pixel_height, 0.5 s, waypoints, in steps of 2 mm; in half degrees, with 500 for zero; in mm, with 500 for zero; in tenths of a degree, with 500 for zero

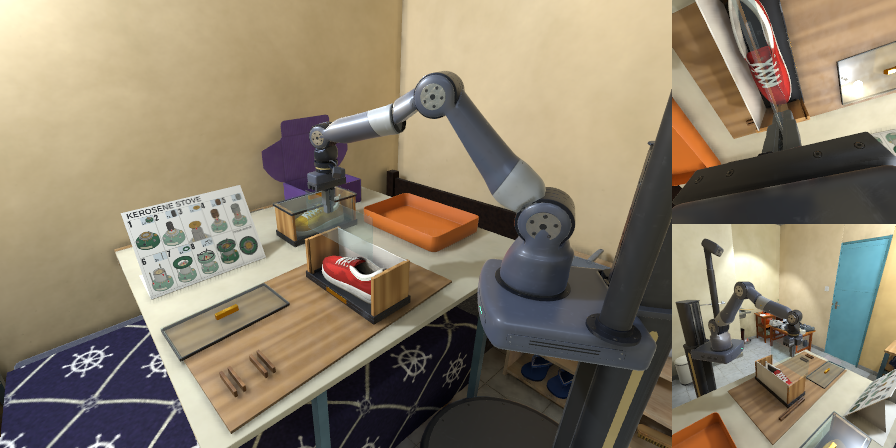R -41 421 1045, 0 100 0, -78 0 -63, 3. Base. Camera 1480, -2 41 91, 100 4 0

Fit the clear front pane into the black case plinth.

R328216527500500500498 B500500500
